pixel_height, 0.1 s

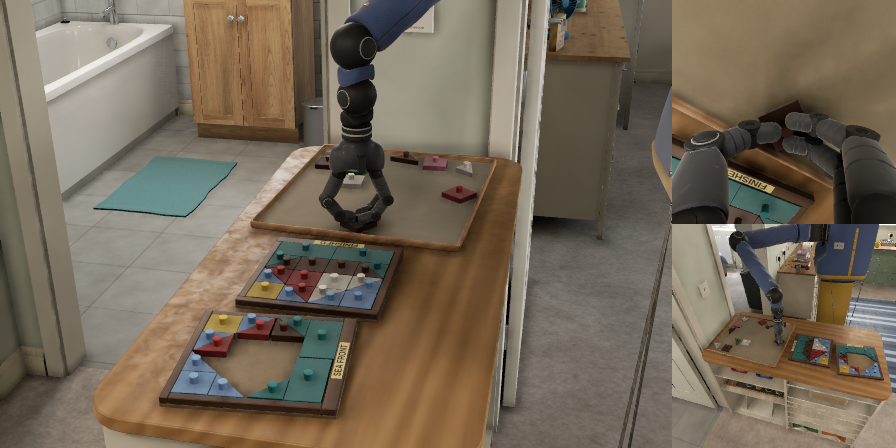R 29 755 1670, -1 100 0, 98 1 20, 2, tips 0 -14 159, 15 11 160, -15 9 160. Base. Camera 777, -1 42 91, 100 2 0

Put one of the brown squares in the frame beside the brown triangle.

R355213037500500500498t500502499i500498499m500498499 B500500500
